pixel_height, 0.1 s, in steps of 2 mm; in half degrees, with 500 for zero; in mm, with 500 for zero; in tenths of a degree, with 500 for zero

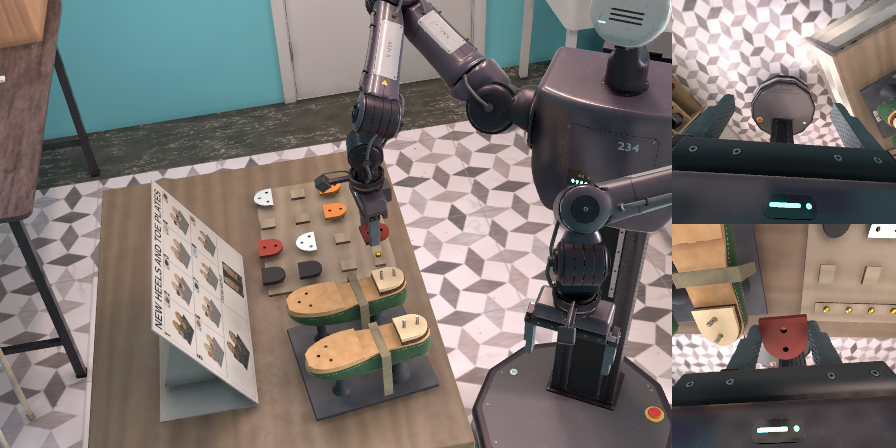R -31 1234 1329, -1 100 0, -27 0 96, 51. L 276 1133 904, 0 100 0, -90 0 43, 110. Base. Camera 2241, -5 67 74, 100 8 0

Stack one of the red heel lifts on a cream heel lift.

R374233506500500500488 L567353554500500500500 B500500500
